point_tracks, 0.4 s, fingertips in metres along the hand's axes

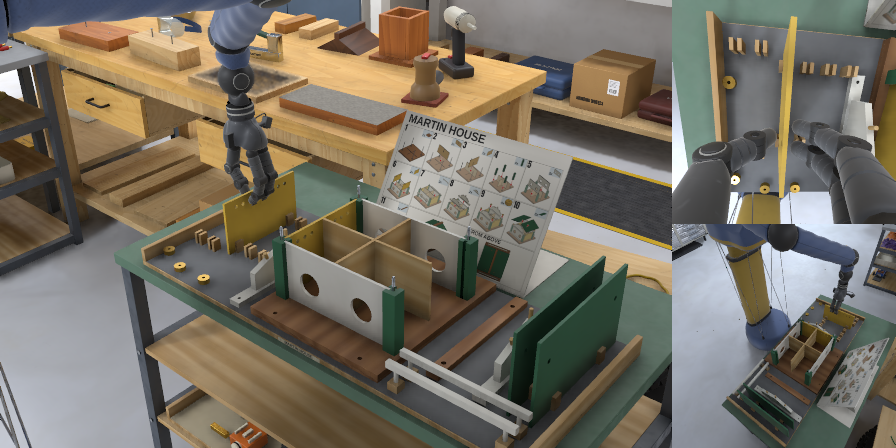R -189 -72 1850, 8 89 45, 74 25 -63, 18, tips 0 -21 177, 15 20 178, -15 20 178. Base. Camera 968, -3 -87 -49
0: (243.8, 140.5, 1.796)
1: (244.9, 188.7, 1.862)
2: (256.3, 192.6, 1.838)
3 thumb: (0.000, -0.021, 0.177)
4 index: (0.015, 0.020, 0.178)
5 middle: (-0.015, 0.020, 0.178)
base: (0.000, 0.000, 0.000)

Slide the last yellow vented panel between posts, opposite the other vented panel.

0: (243.6, 141.9, 1.797)
1: (245.0, 190.0, 1.862)
2: (256.0, 193.8, 1.839)
3 thumb: (0.000, -0.019, 0.177)
4 index: (0.015, 0.017, 0.178)
5 middle: (-0.015, 0.017, 0.178)
